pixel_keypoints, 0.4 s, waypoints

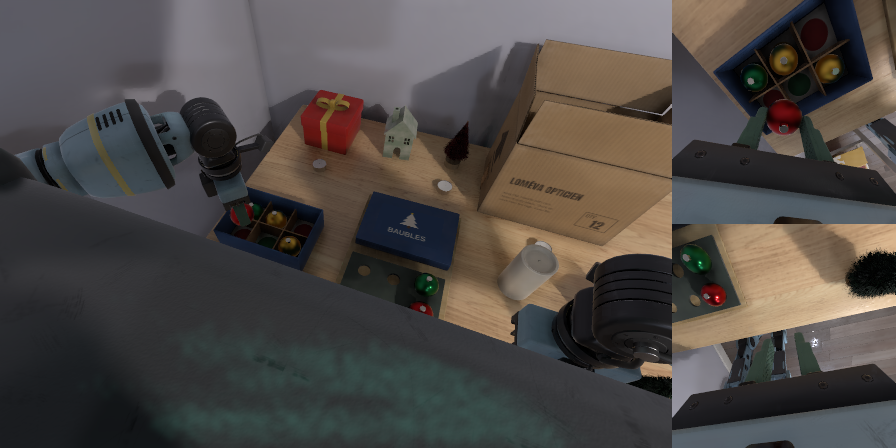R 266 194 453, 0 58 81, 94 28 -21, 30. L -198 -29 681, 1 58 81, 42 74 -53, 47. Base. Head 21 54. Camera 1430, 0 -58 -81

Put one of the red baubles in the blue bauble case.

R743669501 L380417529401492528393462522 B500500500 E500500
